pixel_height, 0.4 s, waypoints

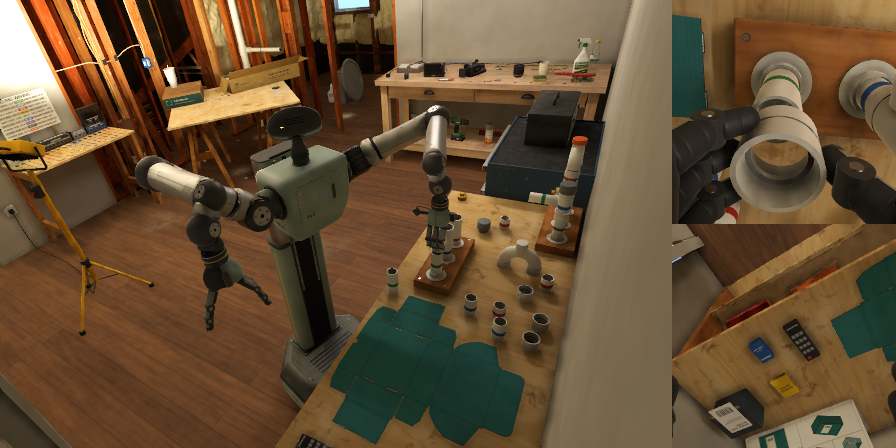R -340 702 714, 10 99 -13, 83 -1 55, 126, tips 0 -75 145, 23 74 147, 0 74 147, -23 74 147. L 267 905 1175, 0 100 -3, 52 2 85, 44, tips 0 29 144, 23 -23 146, 0 -33 147, -23 -25 146. Base. Camera 1102, -7 55 83, 99 13 0

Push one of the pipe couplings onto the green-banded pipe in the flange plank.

R236309400m500500500r500500500 L437241193501500500485t500475491i500510497m500522494r500512496 B500499500
